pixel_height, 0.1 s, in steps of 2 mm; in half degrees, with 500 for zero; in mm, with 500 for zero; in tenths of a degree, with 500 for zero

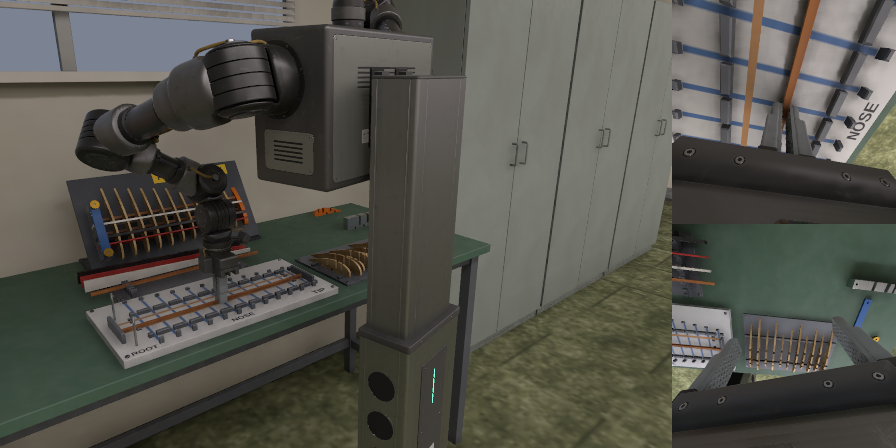R -85 244 1593, 0 100 0, 51 0 86, 110. L -280 530 1111, 0 100 0, 64 0 -77, 7. Base. Camera 1383, 0 29 96, 100 0 0

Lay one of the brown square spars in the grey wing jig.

L220297425500500500493
